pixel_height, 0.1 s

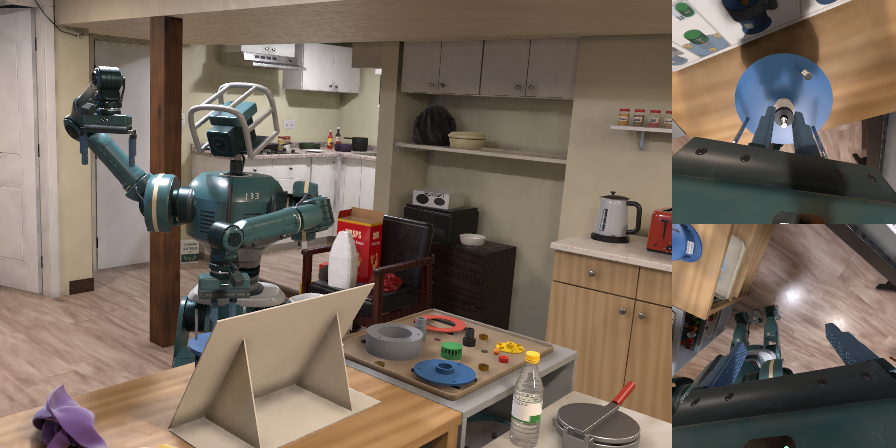R -581 185 1751, 0 100 0, -100 0 0, 110. L -229 516 1457, -1 100 0, -97 -1 -26, 25. Base. Camera 652, 1 18 98, 100 -5 0

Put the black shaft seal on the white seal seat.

L222328132500500500493 B500500500
